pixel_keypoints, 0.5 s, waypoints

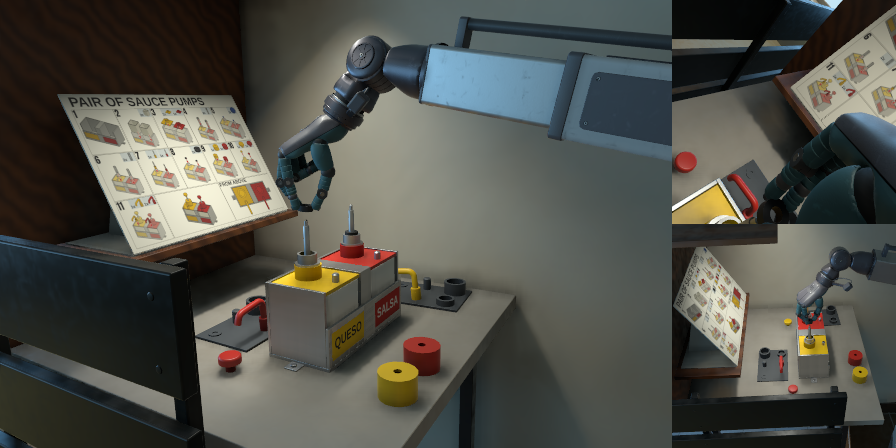R -49 -36 811, 3 97 22, -99 -1 16, 16, tips 15 30 123, 23 61 122, 6 62 123, -8 29 64, -17 31 57. Base. Camera 388, -3 -98 -22

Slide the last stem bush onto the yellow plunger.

R465354500474471501461471498t500510497i500497499m500494498r500500498l501500501 B500500500
